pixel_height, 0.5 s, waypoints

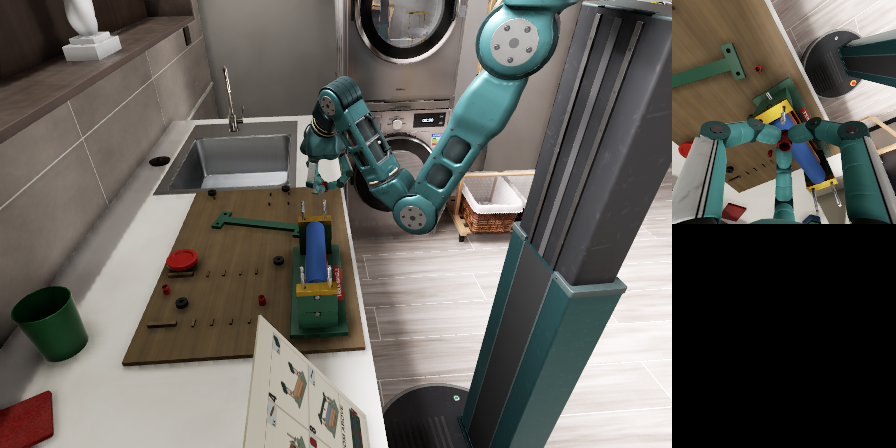R -35 464 834, 0 100 0, 54 0 -84, 11, tips 0 -13 136, 12 7 136, -12 7 136. Base. Camera 672, -1 56 83, 100 2 0

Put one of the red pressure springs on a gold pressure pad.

R323198184500500500489t500503498i493496495m508495494 B500500500
